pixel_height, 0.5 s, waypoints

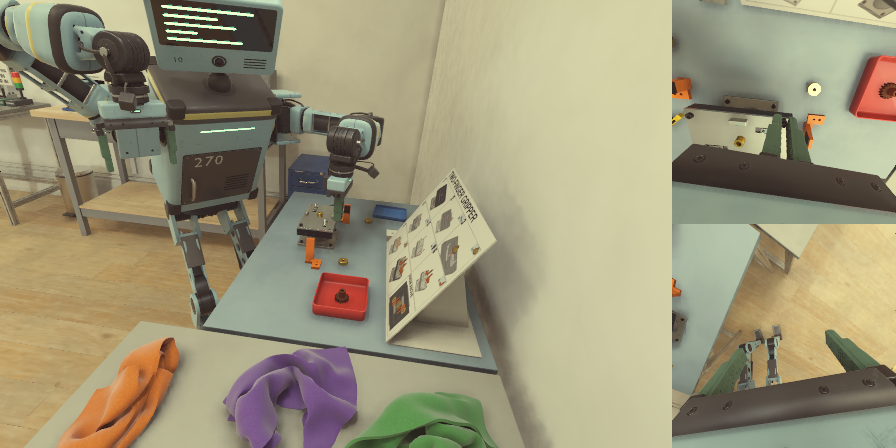R -395 237 720, 0 100 0, -79 0 -61, 110. L 34 411 879, 0 100 0, -24 0 -97, 8. Base. Camera 531, 3 45 89, 100 -7 0

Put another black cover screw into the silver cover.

R142160294500500500500 L332220105500484500492 B500500500
